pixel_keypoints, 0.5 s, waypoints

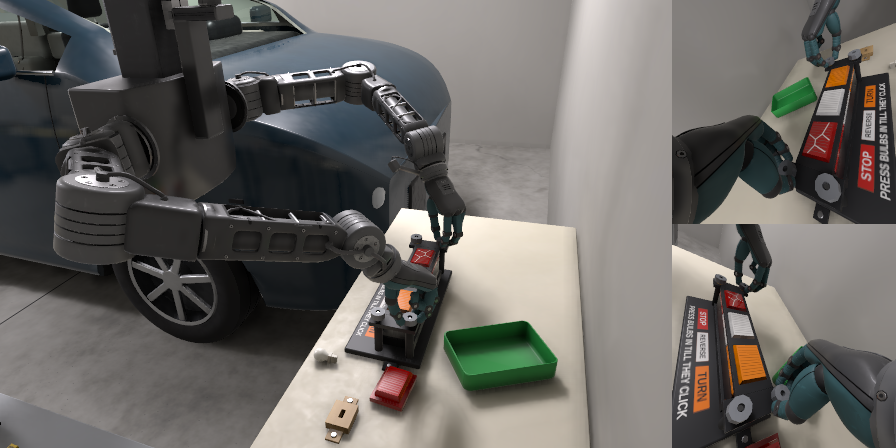R 133 166 880, 7 89 45, 91 -24 33, 19, tips 15 29 124, 23 63 125, 6 63 125, -10 42 56. L 243 33 1126, 5 89 45, -43 -39 81, 18, tips 15 -31 124, 24 -63 126, 6 -64 125, -10 -42 56. Base. Camera 1517, -6 -89 -45

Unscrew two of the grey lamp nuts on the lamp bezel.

R572550499571643495575631502t500514496i499492498m500495498r500500500 L608448500599519490609521511t503485496i498508498m500506498r500500500 B500500500
